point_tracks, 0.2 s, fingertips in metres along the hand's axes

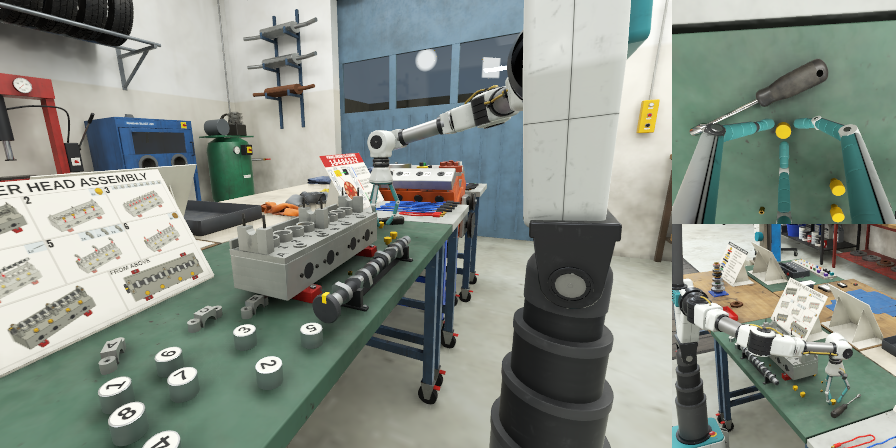R 168 -7 1218, 3 97 23, 47 19 -86, 35, tips 0 -24 200, 21 12 200, -21 12 200. Base. Camera 1083, -4 -97 -23
0: (380.0, 189.0, 1.190)
1: (375.8, 219.7, 1.241)
2: (384.4, 222.5, 1.194)
3 thumb: (0.000, -0.024, 0.200)
4 index: (0.021, 0.012, 0.200)
5 middle: (-0.021, 0.012, 0.200)
base: (0.000, 0.000, 0.000)

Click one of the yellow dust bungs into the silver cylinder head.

0: (379.9, 189.5, 1.190)
1: (376.5, 220.4, 1.237)
2: (383.2, 222.6, 1.200)
3 thumb: (0.000, -0.019, 0.200)
4 index: (0.016, 0.009, 0.200)
5 middle: (-0.016, 0.009, 0.200)
